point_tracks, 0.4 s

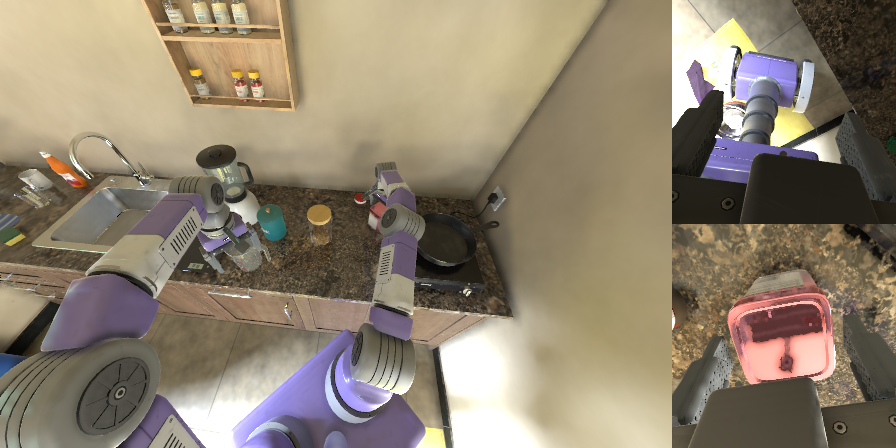R 205 -71 1024, 8 57 82, 61 62 -49, 92. L -257 84 593, 0 63 78, 78 -49 39, 94. Camera 875, 0 -63 -78
0: (382.3, 189.2, 0.925)
1: (371.4, 200.5, 1.051)
2: (388.8, 214.8, 0.996)
10: (219.7, 227.1, 0.499)
11: (257.6, 243.5, 0.615)
12: (216.7, 267.0, 0.570)

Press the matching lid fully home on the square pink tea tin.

0: (383.7, 185.9, 0.916)
1: (373.5, 197.0, 1.043)
2: (391.2, 211.2, 0.988)
10: (219.7, 227.1, 0.499)
11: (257.6, 243.5, 0.615)
12: (216.6, 267.0, 0.570)
